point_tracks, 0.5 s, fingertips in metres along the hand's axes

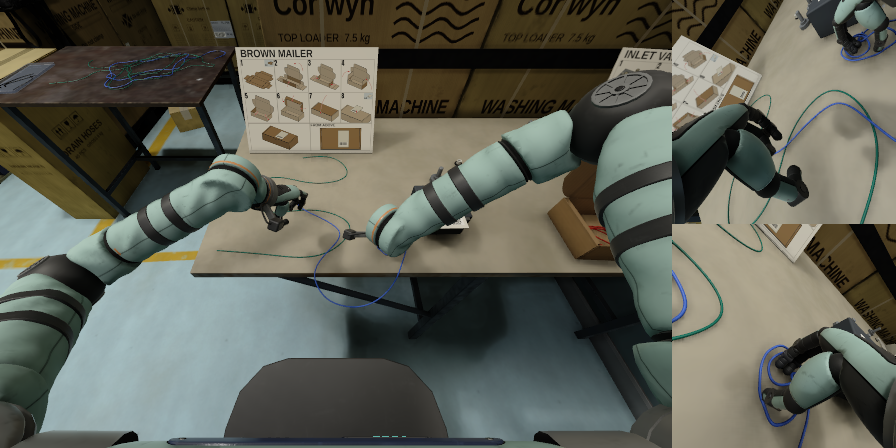R 118 38 618, 0 59 80, 34 -76 56, 28, tips 13 20 104, 18 60 105, 4 61 105. L -100 -17 569, 0 60 80, -54 67 -50, 23, tips 13 -15 91, 13 -65 92, 5 -36 63. Base. Head 0 49. Camera 1411, 0 -60 -80
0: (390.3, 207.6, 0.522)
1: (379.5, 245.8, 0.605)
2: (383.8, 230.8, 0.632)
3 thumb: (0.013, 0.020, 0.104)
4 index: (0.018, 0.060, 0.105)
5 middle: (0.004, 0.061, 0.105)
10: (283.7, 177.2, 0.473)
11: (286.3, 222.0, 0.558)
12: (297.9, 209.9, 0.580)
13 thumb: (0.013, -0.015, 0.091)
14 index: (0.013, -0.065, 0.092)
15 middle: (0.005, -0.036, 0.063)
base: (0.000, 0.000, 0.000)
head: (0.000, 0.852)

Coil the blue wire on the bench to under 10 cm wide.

0: (390.3, 207.8, 0.523)
1: (379.4, 246.0, 0.606)
2: (383.8, 230.9, 0.633)
3 thumb: (0.013, 0.021, 0.104)
4 index: (0.018, 0.061, 0.106)
10: (299.8, 171.9, 0.495)
11: (300.7, 214.6, 0.583)
12: (309.9, 205.1, 0.601)
13 thumb: (0.014, -0.019, 0.090)
14 index: (0.015, -0.057, 0.091)
15 middle: (0.005, -0.037, 0.063)
